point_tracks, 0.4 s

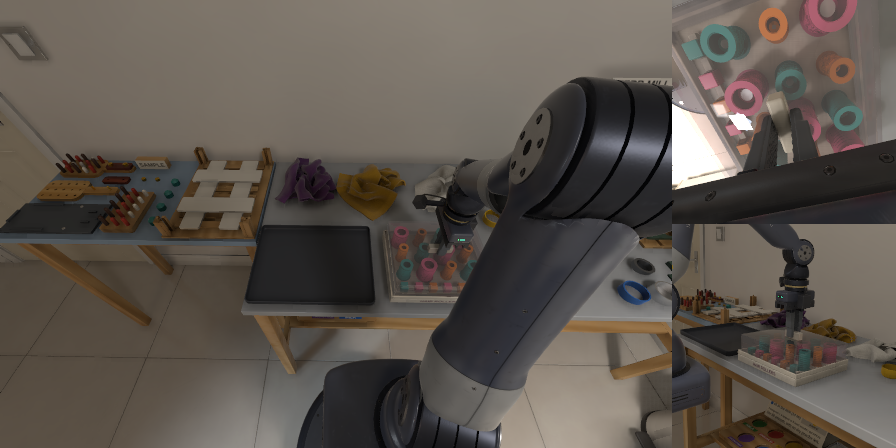R 264 58 697, 0 64 77, 1 -77 64, 16. Base. Head 0 50. Camera 1472, 0 -64 -77
0: (455.9, 214.3, 0.605)
1: (441.4, 251.9, 0.685)
2: (438.1, 240.1, 0.709)
base: (0.000, 0.000, 0.000)
head: (-0.001, 0.877)

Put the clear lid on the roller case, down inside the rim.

0: (456.2, 214.6, 0.605)
1: (442.6, 255.4, 0.679)
2: (437.6, 237.3, 0.715)
